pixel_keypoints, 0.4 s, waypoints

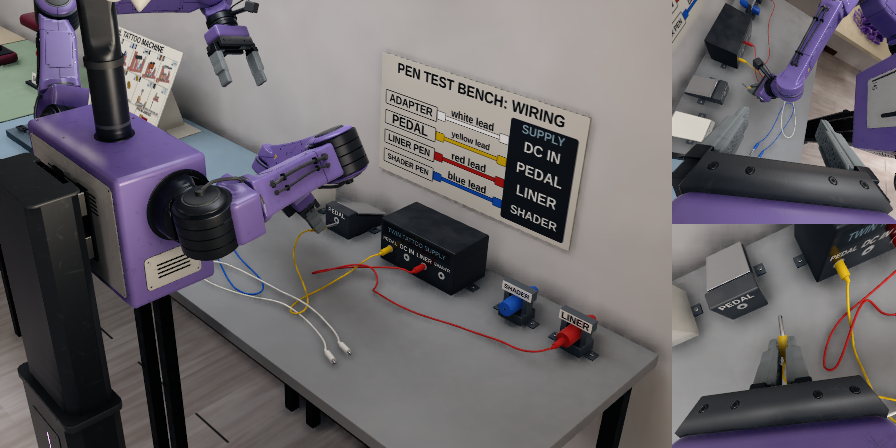R -43 1 1907, 44 64 63, 49 42 -76, 12. L -206 -322 1823, 35 93 -13, -65 15 -74, 94. Base. Camera 1023, 0 -87 -49

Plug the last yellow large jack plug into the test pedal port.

R461453530478496531484501537 L389211500
